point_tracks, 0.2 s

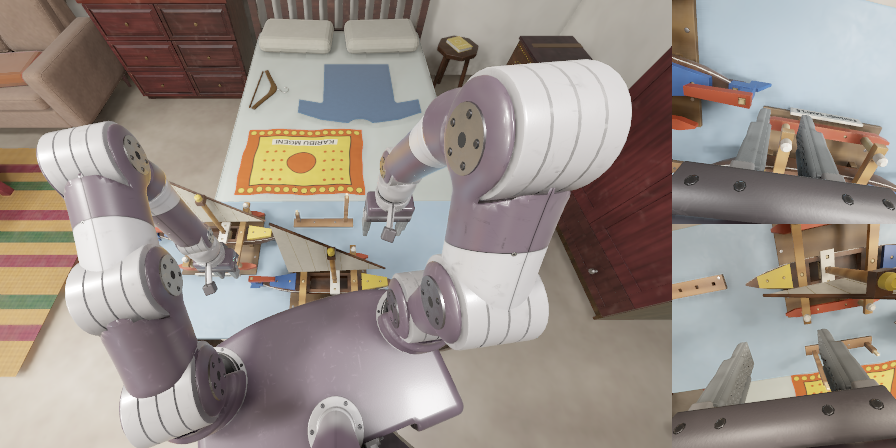R 111 12 662, -1 50 86, -100 0 -2, 70. L -311 143 789, 0 50 87, -100 1 0, 30. Base. Head -18 60. Camera 914, 0 -50 -87
0: (389.9, 199.6, 0.558)
1: (398.9, 227.9, 0.663)
2: (362.3, 228.0, 0.661)
10: (212.0, 255.8, 0.685)
11: (219.6, 272.1, 0.789)
12: (236.8, 271.9, 0.789)
base: (0.000, 0.000, 0.000)
head: (-0.315, 1.046)

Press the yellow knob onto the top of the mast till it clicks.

0: (400.6, 201.4, 0.556)
1: (408.7, 229.5, 0.660)
2: (371.9, 229.8, 0.660)
10: (211.9, 255.6, 0.686)
11: (219.6, 272.0, 0.789)
12: (236.8, 271.8, 0.790)
